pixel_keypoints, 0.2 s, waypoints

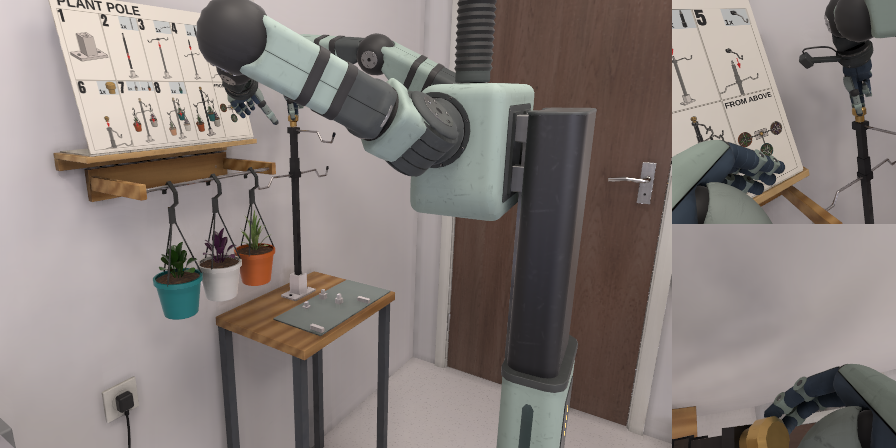R -123 -308 1407, 9 98 17, 2 -17 99, 23, tips 12 21 104, 21 57 105, 5 57 105, -8 35 48. L -162 -240 1071, 40 54 74, 64 42 -65, 81, tips 13 10 103, 18 -89 104, 3 -89 105, -11 -90 102. Base. Camera 1333, -1 -97 -26

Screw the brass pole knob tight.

R452275499454338503457339492t503518495i498491498m500491497r500500500 L395272501438345500413326500 B500500500
